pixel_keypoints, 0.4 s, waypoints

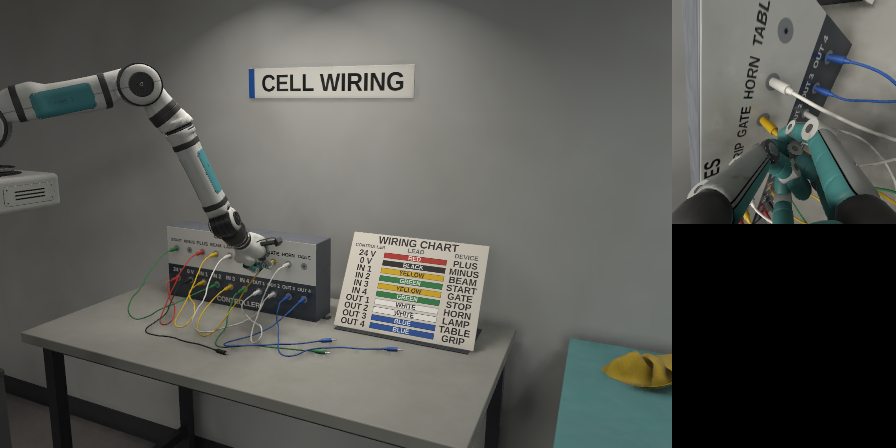R -216 127 1691, 34 52 79, -78 63 -8, 15, tips 0 28 98, 4 -4 140, -7 -11 122, -5 3 139, -26 -8 109. Base. Camera 643, 1 -98 -20

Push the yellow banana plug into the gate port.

R411532499434553500423567499t500499502i509500506m498498497r497507507l500500500 B500500500
